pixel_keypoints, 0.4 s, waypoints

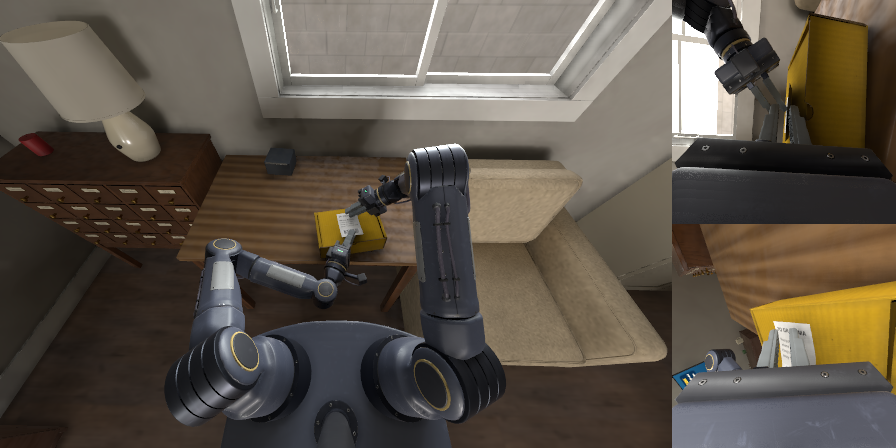R 52 -42 820, -77 36 53, 64 47 60, 14. L 53 40 763, 38 -71 59, 2 65 76, 13. Base. Head 0 54. Camera 1504, 0 -58 -81

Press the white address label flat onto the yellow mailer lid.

R541462503509478499517487507 L500559496514521498514512498 B500500500
